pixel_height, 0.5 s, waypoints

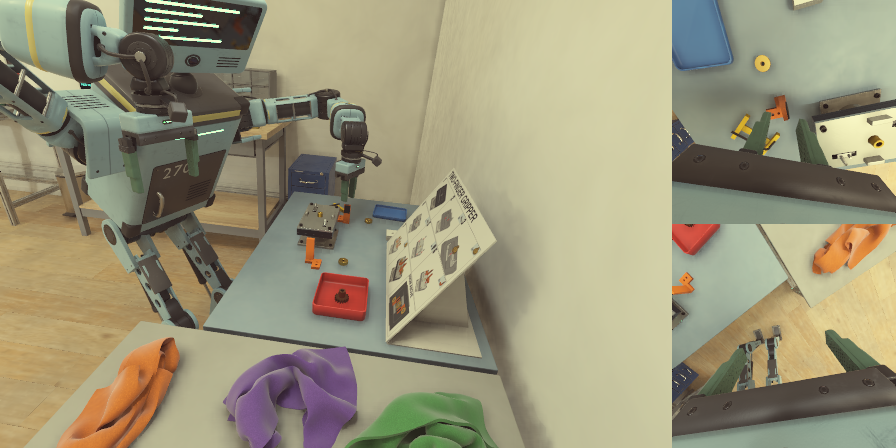R -306 237 632, 0 100 0, -50 0 -87, 110. L 69 430 1078, 0 100 -1, -55 -1 -83, 36. Base. Camera 531, 3 45 89, 100 -7 0

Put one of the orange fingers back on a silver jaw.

R166177293 L347197093500599499500
